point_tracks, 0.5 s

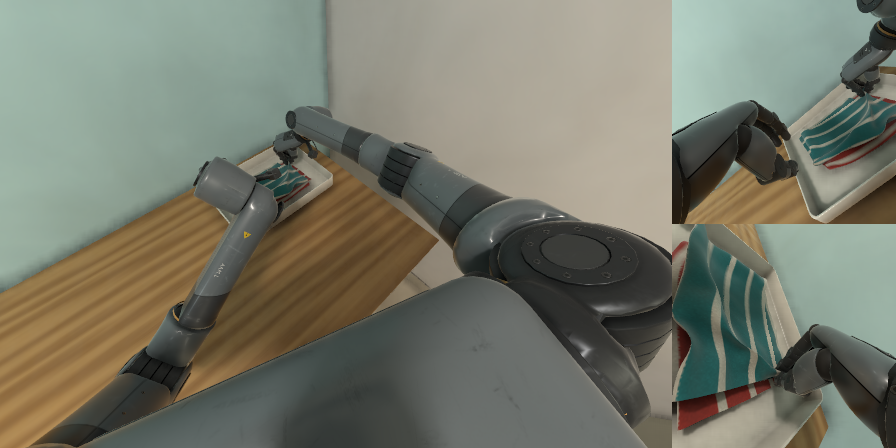R -176 -232 817, -9 31 95, -99 -10 -6, 0, tips 16 39 124, 24 50 125, 6 48 125, -13 48 121. L -256 -84 562, -15 35 92, 59 78 -20, 32, tips 17 -23 123, 26 -71 125, 6 -71 124, -15 -71 121. Base. Head -22 58. Camera 1407, 0 -53 -85
0: (282.4, 137.2, 0.703)
1: (289.5, 159.7, 0.817)
2: (284.0, 159.1, 0.816)
3: (0.016, 0.039, 0.124)
4: (0.024, 0.050, 0.125)
5: (0.006, 0.048, 0.125)
6: (-0.013, 0.048, 0.121)
10: (217.1, 160.4, 0.451)
11: (238.3, 197.6, 0.557)
12: (228.0, 181.9, 0.567)
13: (0.017, -0.023, 0.123)
14: (0.026, -0.071, 0.125)
15: (0.006, -0.071, 0.124)
16: (-0.015, -0.071, 0.121)
base: (0.000, 0.000, 0.000)
head: (-0.385, 1.011)

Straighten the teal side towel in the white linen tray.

0: (282.0, 136.5, 0.700)
1: (288.6, 157.5, 0.816)
2: (283.0, 157.1, 0.814)
3: (0.023, 0.080, 0.101)
4: (0.022, 0.025, 0.112)
5: (0.006, 0.035, 0.118)
10: (217.1, 160.4, 0.451)
11: (238.3, 197.6, 0.557)
12: (228.1, 181.9, 0.567)
13: (0.017, -0.022, 0.123)
14: (0.025, -0.071, 0.124)
head: (-0.383, 1.011)
